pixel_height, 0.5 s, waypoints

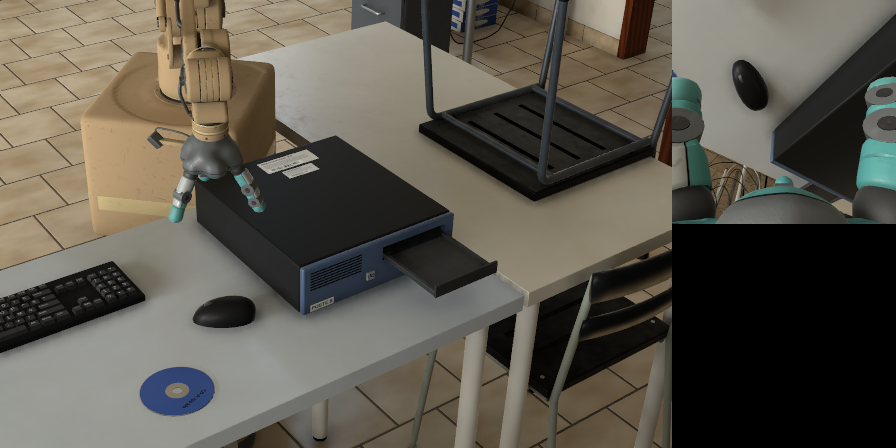R -191 946 1613, -1 100 3, 70 -1 72, 133, tips 0 -80 120, 70 40 120, -70 40 120. Camera 1150, 1 53 85, 100 -2 0

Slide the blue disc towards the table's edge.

R151291116500552503500
